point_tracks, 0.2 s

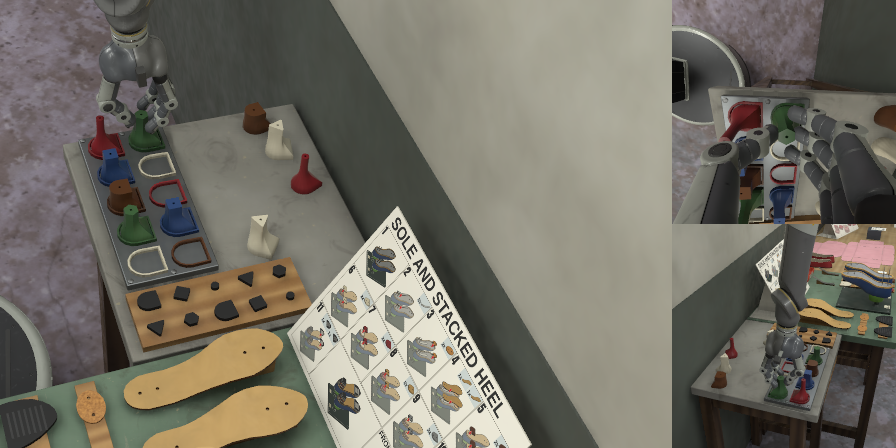R -350 -196 1945, -5 65 76, 93 -25 28, 17, tips 0 -19 176, 30 13 176, 0 22 179, -30 12 176. Base. Camera 1437, 12 -66 -74
0: (132.2, 61.6, 1.854)
1: (128.0, 115.2, 1.940)
2: (148.4, 110.6, 1.950)
3: (0.000, -0.019, 0.176)
4: (0.030, 0.013, 0.176)
5: (0.000, 0.022, 0.179)
6: (-0.030, 0.012, 0.176)
base: (0.000, 0.000, 0.000)

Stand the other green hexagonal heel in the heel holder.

0: (131.8, 64.3, 1.858)
1: (132.2, 116.6, 1.947)
2: (144.4, 113.8, 1.953)
3: (0.000, -0.013, 0.174)
5: (0.000, 0.013, 0.176)
